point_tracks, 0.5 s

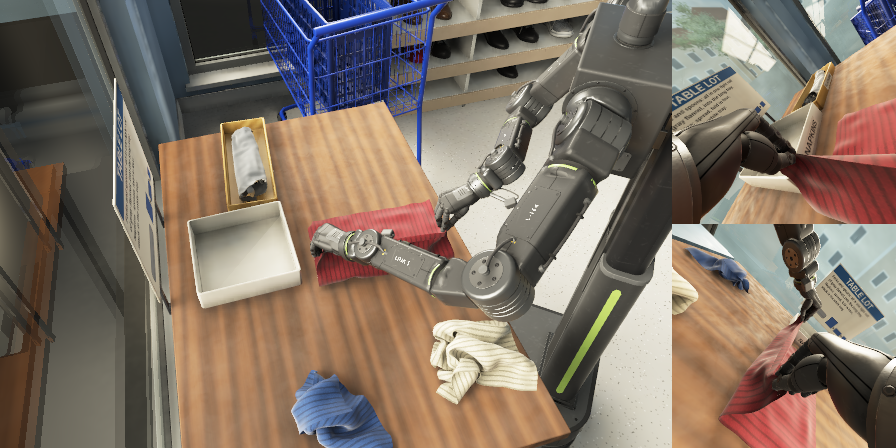R 265 8 1333, -20 71 68, -93 8 -35, 0, tips 11 33 106, 15 45 106, 3 41 107, -11 38 102, -23 39 92. L -27 55 1286, -27 44 86, 71 69 -13, 0, tips 13 -35 104, 18 -41 105, 1 -40 107, -11 -38 103, -24 -40 92. Base. Camera 1906, -3 -67 -74
0: (461.9, 188.9, 1.252)
1: (448.0, 226.0, 1.336)
2: (440.9, 226.6, 1.329)
3: (0.011, 0.033, 0.106)
4: (0.015, 0.045, 0.106)
5: (0.003, 0.041, 0.107)
6: (-0.011, 0.038, 0.102)
7: (-0.023, 0.039, 0.092)
10: (337.5, 224.0, 1.183)
11: (326.6, 249.3, 1.285)
12: (320.5, 243.4, 1.287)
13: (0.013, -0.035, 0.104)
14: (0.018, -0.041, 0.105)
15: (0.001, -0.040, 0.107)
16: (-0.011, -0.038, 0.103)
17: (-0.024, -0.040, 0.092)
base: (0.000, 0.000, 0.000)

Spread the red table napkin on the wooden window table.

0: (455.5, 176.1, 1.285)
1: (442.3, 212.3, 1.372)
2: (434.8, 211.9, 1.367)
3: (0.015, 0.058, 0.096)
4: (0.017, 0.029, 0.100)
5: (0.004, 0.033, 0.103)
10: (333.5, 206.5, 1.223)
11: (322.1, 231.6, 1.325)
12: (316.2, 225.9, 1.327)
13: (0.015, -0.052, 0.096)
14: (0.016, -0.031, 0.100)
15: (0.004, -0.032, 0.102)
16: (-0.011, -0.038, 0.102)
17: (-0.023, -0.040, 0.092)
